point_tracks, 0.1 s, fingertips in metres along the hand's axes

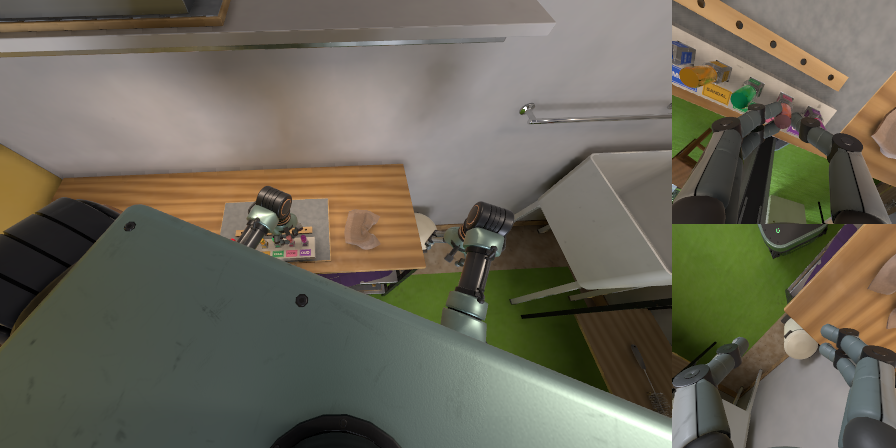R 342 92 735, 0 43 90, -76 -59 28, 80, tips 0 -49 146, 12 48 146, -12 48 146. L -165 46 820, -2 44 90, 89 -40 21, 8, tips 0 14 145, 12 -10 147, -12 -11 146. Base. Head 22 64. Camera 865, 0 -43 -90
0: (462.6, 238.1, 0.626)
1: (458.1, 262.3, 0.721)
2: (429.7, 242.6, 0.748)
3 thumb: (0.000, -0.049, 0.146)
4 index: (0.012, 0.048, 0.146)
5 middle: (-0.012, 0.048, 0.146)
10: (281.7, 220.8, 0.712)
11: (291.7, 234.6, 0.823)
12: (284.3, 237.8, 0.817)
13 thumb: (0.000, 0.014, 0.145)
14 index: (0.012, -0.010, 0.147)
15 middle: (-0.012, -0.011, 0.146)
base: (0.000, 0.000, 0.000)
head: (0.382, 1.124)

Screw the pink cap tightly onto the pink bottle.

0: (462.5, 238.0, 0.626)
1: (458.0, 262.3, 0.721)
2: (429.6, 242.5, 0.749)
5 middle: (-0.012, 0.049, 0.146)
10: (281.5, 221.3, 0.713)
11: (290.9, 236.5, 0.821)
12: (285.3, 236.2, 0.821)
13 thumb: (0.000, -0.005, 0.136)
14 index: (0.012, 0.007, 0.138)
15 middle: (-0.012, 0.003, 0.139)
base: (0.000, 0.000, -0.001)
head: (0.381, 1.124)
